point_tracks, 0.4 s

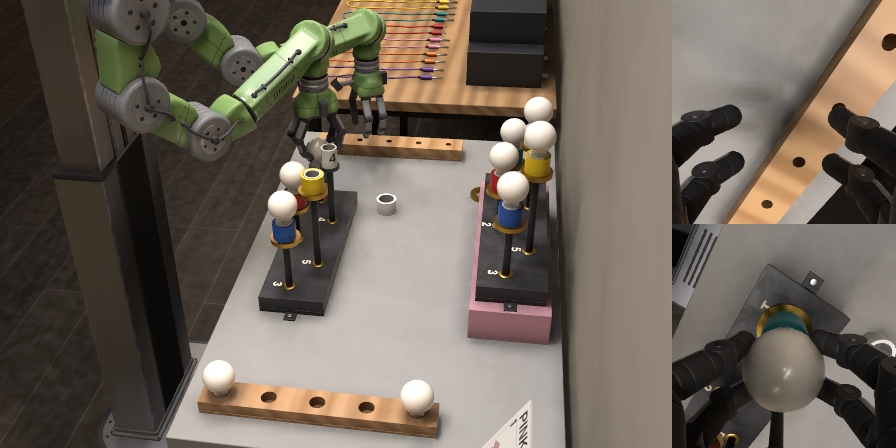R -40 -164 1962, 3 83 56, 92 -25 31, 34, tips 19 -26 146, 18 24 146, -18 26 146, -18 -25 146. L 78 -243 2192, 3 83 56, -33 -52 79, 57, tips 19 37 146, 18 -37 146, -18 -37 146, -18 37 146. Base. Camera 1121, -4 -83 -56
0: (314.3, 99.0, 1.896)
1: (305.4, 151.2, 1.954)
2: (328.2, 145.7, 1.971)
3: (0.019, -0.026, 0.146)
4: (0.018, 0.024, 0.146)
5: (-0.018, 0.026, 0.146)
6: (-0.018, -0.025, 0.146)
10: (366.0, 79.2, 2.125)
11: (361.3, 117.4, 2.223)
12: (372.5, 130.9, 2.161)
13: (0.019, 0.037, 0.146)
14: (0.018, -0.037, 0.146)
15: (-0.018, -0.037, 0.146)
16: (-0.018, 0.037, 0.146)
base: (0.000, 0.000, 0.000)

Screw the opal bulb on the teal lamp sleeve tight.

0: (314.3, 98.3, 1.895)
1: (305.5, 150.3, 1.954)
2: (328.2, 145.2, 1.970)
3: (0.019, -0.027, 0.146)
4: (0.018, 0.025, 0.146)
5: (-0.018, 0.027, 0.146)
6: (-0.018, -0.026, 0.146)
10: (366.0, 79.2, 2.125)
11: (361.2, 117.4, 2.223)
12: (372.4, 130.9, 2.161)
13: (0.018, 0.036, 0.146)
